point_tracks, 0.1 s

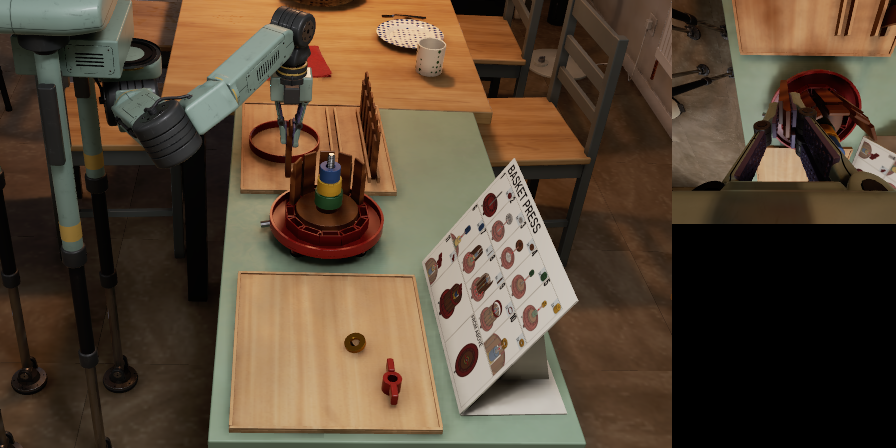R -98 -187 1927, -6 80 59, 100 0 10, 11. Base. Camera 1187, 7 -80 -59
0: (290.1, 83.3, 1.856)
1: (281.1, 134.1, 1.926)
2: (295.8, 134.2, 1.929)
base: (0.000, 0.000, 0.000)

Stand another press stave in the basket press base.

0: (283.1, 96.2, 1.810)
1: (276.3, 147.7, 1.880)
2: (286.0, 147.9, 1.882)
